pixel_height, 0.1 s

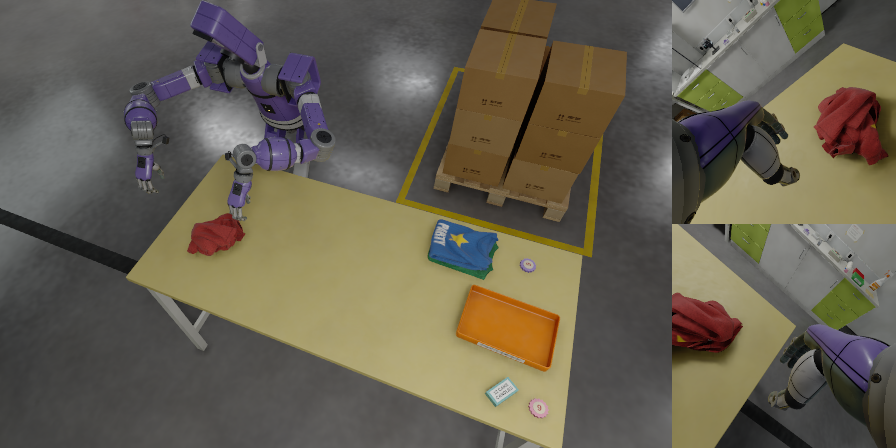R -761 1229 1137, 5 98 17, -27 17 -95, 49, tips 15 15 124, 21 79 125, 4 79 125, -13 80 122. L -407 1229 998, 8 99 15, 44 -17 88, 50, tips 15 -14 125, 21 -79 126, 4 -79 126, -12 -79 122. Base. Camera 1432, -4 80 60, 100 5 0

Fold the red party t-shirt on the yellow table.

R157183203500500500501t500500500i500500500m500499500r500500500 L239210197497498502499t500499500i500501500m500501500r500501500 B500500500
